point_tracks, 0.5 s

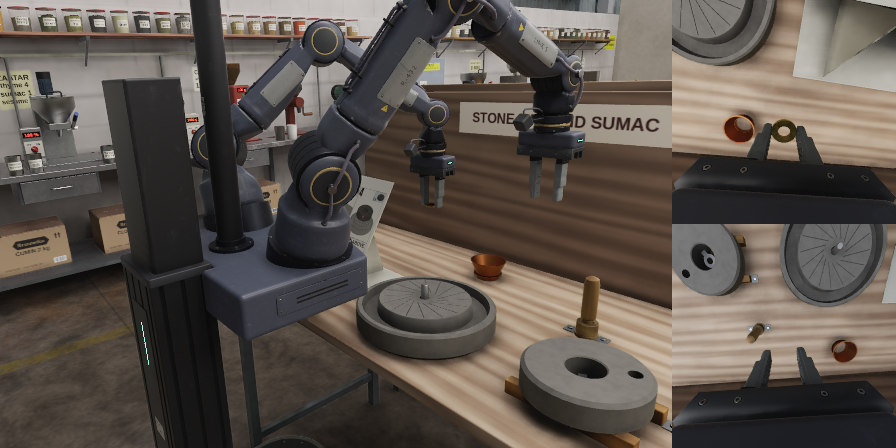R 412 -61 961, 4 96 29, -62 -20 76, 36. L 247 -58 1263, 4 96 29, -62 -20 76, 34. Base. Camera 521, -4 -96 -29
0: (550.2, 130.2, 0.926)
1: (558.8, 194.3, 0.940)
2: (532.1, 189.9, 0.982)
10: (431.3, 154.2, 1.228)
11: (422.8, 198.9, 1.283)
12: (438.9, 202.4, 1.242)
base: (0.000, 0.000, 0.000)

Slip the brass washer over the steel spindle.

0: (550.1, 130.2, 0.926)
1: (558.7, 194.3, 0.940)
2: (532.0, 189.9, 0.982)
10: (432.9, 160.6, 1.103)
11: (428.9, 211.1, 1.145)
12: (435.6, 212.7, 1.130)
